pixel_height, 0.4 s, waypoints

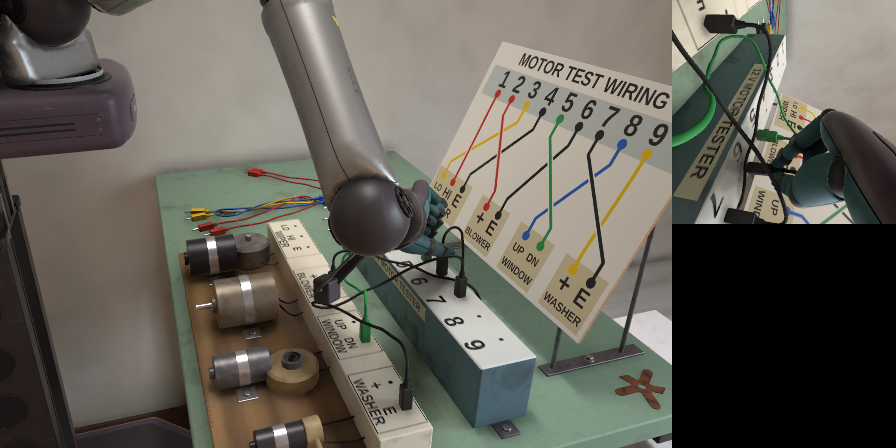R 140 361 685, 73 61 31, -31 -12 94, 0, tips 14 41 124, 20 55 127, 6 44 64, -10 41 58, -21 39 52. Base. Camera 489, 0 43 90, 100 0 0

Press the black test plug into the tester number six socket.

R439259112499500501501t503516494i500481492m500502498r500501498l500502499 B500500500
